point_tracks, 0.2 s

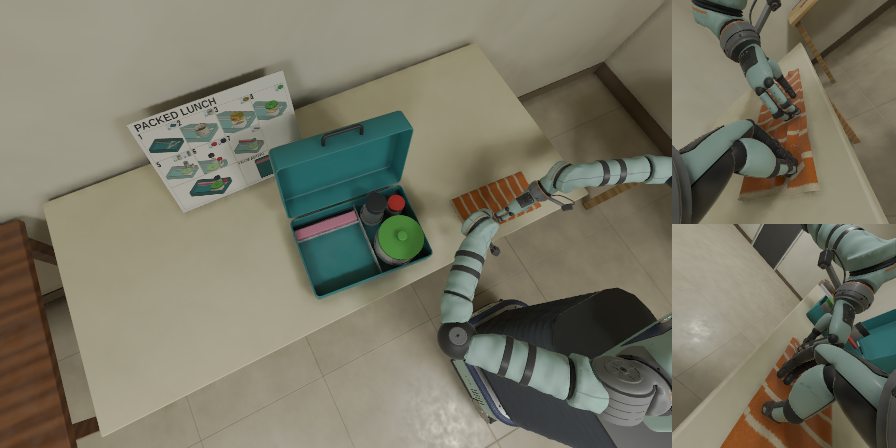R 540 -27 1124, -5 32 95, -91 37 -17, 34, tips 12 16 104, 18 62 105, 3 63 105. L 435 4 1108, -4 32 95, -62 74 -27, 0, tips 12 -37 105, 18 -40 105, 4 -37 105. Base. Camera 1823, 5 -32 -95
0: (525.8, 200.2, 1.010)
1: (511.7, 211.5, 1.128)
2: (497.7, 217.7, 1.119)
3: (0.012, 0.016, 0.104)
4: (0.018, 0.062, 0.105)
5: (0.003, 0.063, 0.105)
10: (491.5, 210.8, 0.994)
11: (472.2, 226.6, 1.105)
12: (475.4, 221.9, 1.110)
13: (0.012, -0.037, 0.105)
14: (0.018, -0.040, 0.105)
15: (0.004, -0.037, 0.105)
base: (0.000, 0.000, 0.000)

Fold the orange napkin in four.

0: (524.9, 200.6, 1.014)
1: (511.6, 211.7, 1.133)
2: (497.0, 218.1, 1.123)
3: (0.012, 0.015, 0.104)
4: (0.019, 0.065, 0.106)
5: (0.003, 0.062, 0.105)
10: (491.0, 210.7, 0.995)
11: (471.7, 226.7, 1.105)
12: (475.0, 222.1, 1.111)
13: (0.014, -0.050, 0.100)
14: (0.017, -0.033, 0.101)
15: (0.004, -0.034, 0.102)
